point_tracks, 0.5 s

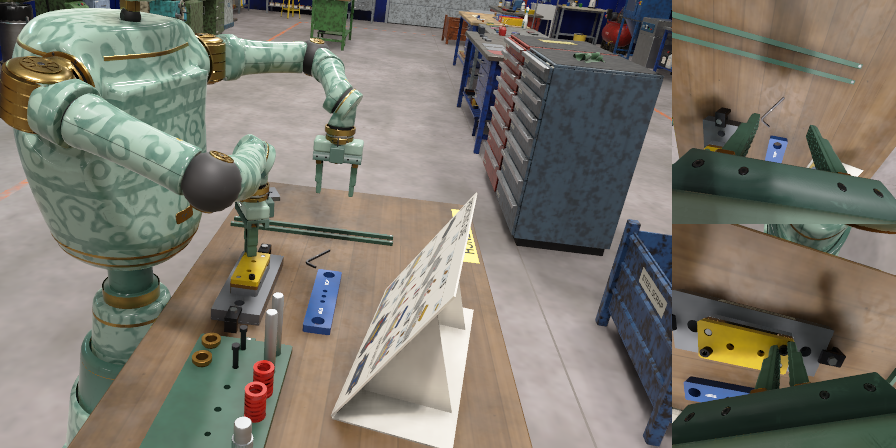R -185 54 1268, -9 91 42, -36 -42 83, 12. L -3 -82 1381, -8 91 40, 99 12 -6, 66. Base. Camera 663, 9 -91 -42
0: (251.1, 196.6, 1.218)
1: (251.3, 251.2, 1.255)
2: (247.7, 244.5, 1.281)
10: (338.3, 138.8, 1.333)
11: (352.0, 190.2, 1.379)
12: (316.0, 186.1, 1.384)
base: (0.000, 0.000, 0.000)

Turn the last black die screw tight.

0: (250.9, 196.4, 1.217)
1: (251.7, 252.1, 1.250)
2: (247.0, 243.3, 1.285)
10: (338.3, 138.9, 1.333)
11: (352.0, 190.3, 1.379)
12: (315.9, 186.2, 1.384)
